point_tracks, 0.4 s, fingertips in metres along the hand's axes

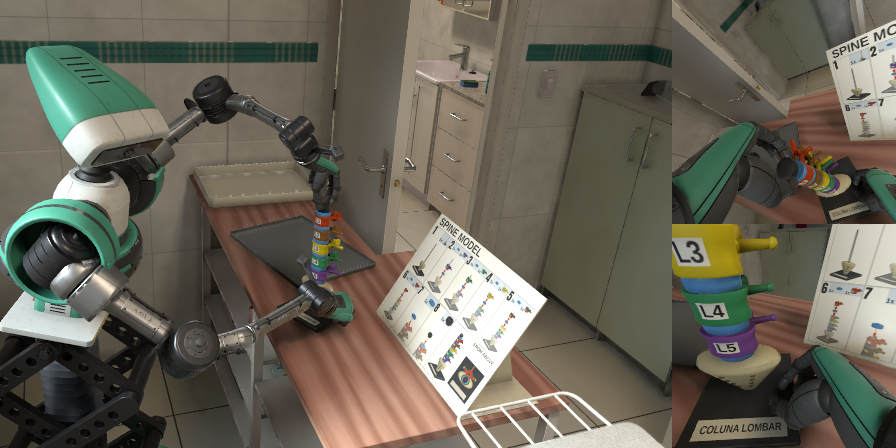R -23 230 1749, -32 50 81, 88 -16 45, 2, tips 21 34 123, 17 59 123, 6 44 73, -10 41 65, -21 39 58. L -30 -51 1671, -8 90 42, -57 30 -76, 24, tips 16 -28 124, 24 -66 125, 6 -67 125, -10 -40 63, -21 -39 57. Base. Camera 958, 7 -91 -41
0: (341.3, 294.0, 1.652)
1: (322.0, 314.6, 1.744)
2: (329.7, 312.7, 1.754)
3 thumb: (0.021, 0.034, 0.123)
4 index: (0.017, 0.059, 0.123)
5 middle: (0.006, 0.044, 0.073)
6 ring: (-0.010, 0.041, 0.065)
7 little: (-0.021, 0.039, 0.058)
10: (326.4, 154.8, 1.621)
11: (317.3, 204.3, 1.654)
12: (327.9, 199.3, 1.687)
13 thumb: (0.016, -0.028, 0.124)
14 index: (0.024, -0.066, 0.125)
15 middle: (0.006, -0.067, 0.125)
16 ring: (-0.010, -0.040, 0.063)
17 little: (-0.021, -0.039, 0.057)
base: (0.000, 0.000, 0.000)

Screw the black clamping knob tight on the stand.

0: (340.6, 300.1, 1.659)
1: (319.1, 321.4, 1.747)
2: (330.4, 318.8, 1.762)
3 thumb: (0.015, 0.028, 0.124)
4 index: (0.015, 0.065, 0.125)
5 middle: (0.006, 0.044, 0.072)
6 ring: (-0.010, 0.041, 0.064)
10: (327.6, 155.4, 1.623)
11: (317.6, 202.2, 1.670)
12: (329.3, 202.4, 1.675)
13 thumb: (0.016, -0.041, 0.121)
14 index: (0.023, -0.058, 0.124)
15 middle: (0.006, -0.061, 0.123)
16 ring: (-0.009, -0.040, 0.059)
17 little: (-0.021, -0.040, 0.054)
